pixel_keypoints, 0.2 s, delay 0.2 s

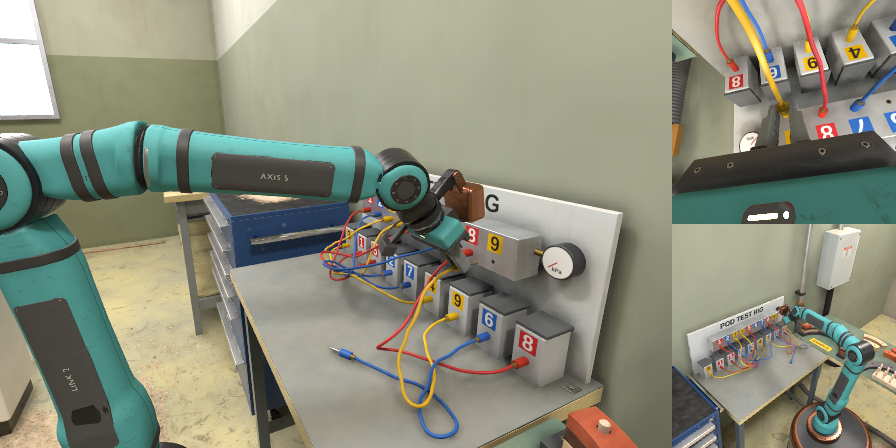R 231 74 703, 59 65 47, -42 -25 87, 14. Camera 479, -2 -96 -28

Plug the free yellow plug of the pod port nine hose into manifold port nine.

R603499524636561531628556512
